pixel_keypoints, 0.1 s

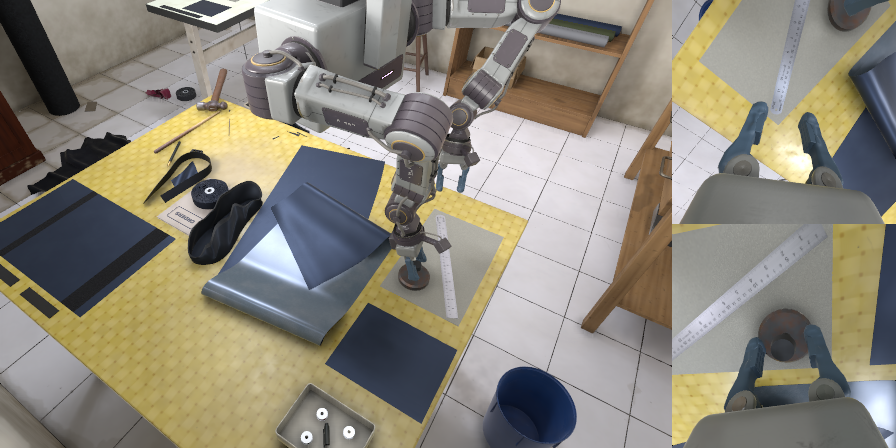R 190 98 1006, 29 75 59, -42 65 -63, 44. L 287 -96 1079, -3 89 45, -100 -6 6, 36. Base. Camera 846, 0 -69 -72

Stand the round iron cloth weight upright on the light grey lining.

R566482475580527477572557476 L620372500 B500500500
